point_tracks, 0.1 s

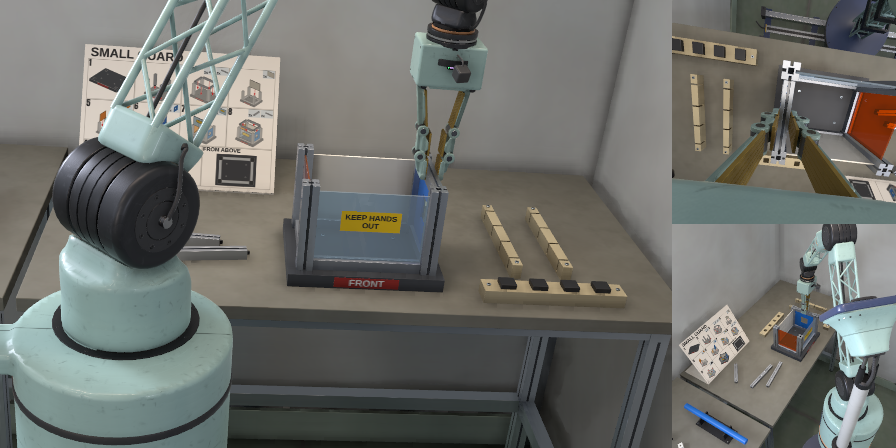R 178 -109 1819, -10 90 43, -99 -6 -12, 19. Base. Camera 888, 9 -89 -44
0: (440.1, 103.6, 1.767)
1: (440.6, 165.2, 1.822)
2: (420.3, 163.9, 1.817)
base: (0.000, 0.000, 0.000)

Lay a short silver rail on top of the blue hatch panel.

0: (439.9, 105.2, 1.768)
1: (435.6, 166.4, 1.822)
2: (425.1, 165.8, 1.819)
